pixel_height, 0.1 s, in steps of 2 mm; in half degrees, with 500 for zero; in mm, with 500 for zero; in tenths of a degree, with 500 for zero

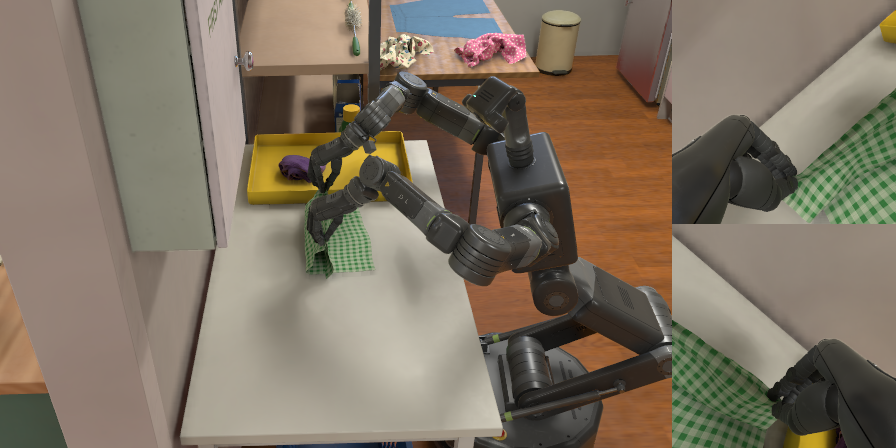R -51 990 1605, -15 99 -2, -98 -15 -11, 0, tips 12 37 125, 25 48 125, 2 51 126, -13 47 121, -28 49 109. L -47 990 1388, -15 99 1, 99 15 -7, 0, tips 15 -38 124, 19 -50 125, 4 -49 124, -12 -47 121, -28 -49 109. Base. Camera 1976, -1 57 82, 100 2 0

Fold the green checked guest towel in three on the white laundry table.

R333193481499500508500t507531487i494487494m502490495r500500500l500500500 L335242481501500507500t504471487i500517492m500506496r500499500l500500500 B500500500
